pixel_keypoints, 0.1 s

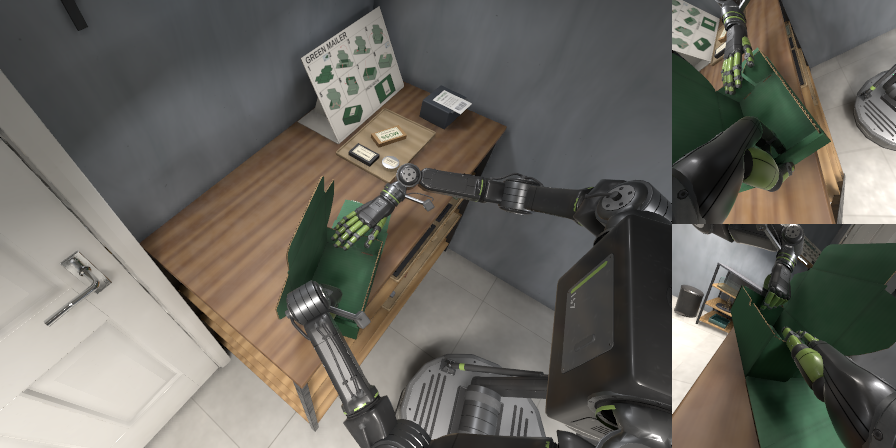R 80 56 1060, -28 81 52, -71 19 -68, 31, tips 58 103 74, 27 143 97, 4 153 102, -18 144 98, -40 121 86. L -19 230 890, -8 75 66, -31 61 -73, 0, tips 16 -37 123, 17 -55 123, 6 -47 64, -10 -42 56, -22 -42 51. Base. Camera 1770, 0 -58 -82

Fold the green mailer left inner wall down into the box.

R541483511535530515521538511t504496504i500500500m500500500r496493507l502500501 L491607482489650499492639497t505463478i506529483m500502500r500500500l500500500 B500500500
